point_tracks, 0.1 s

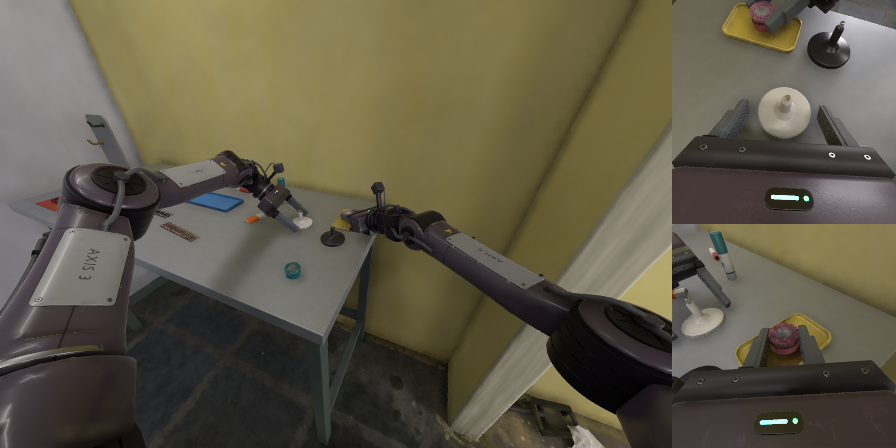R 44 -29 710, -50 -14 85, 85 -29 45, 35. L -115 -14 701, 73 64 26, -16 53 -84, 88. Camera 378, 0 -85 -53
0: (373.2, 218.7, 0.608)
1: (341.5, 216.3, 0.698)
2: (355.8, 211.7, 0.723)
10: (267.5, 192.9, 0.670)
11: (292.9, 228.0, 0.656)
12: (303.2, 210.3, 0.747)

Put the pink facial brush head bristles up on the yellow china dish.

0: (373.1, 219.7, 0.609)
1: (342.7, 216.8, 0.701)
2: (354.5, 212.9, 0.722)
10: (267.4, 192.8, 0.670)
11: (292.9, 228.0, 0.656)
12: (303.1, 210.3, 0.746)
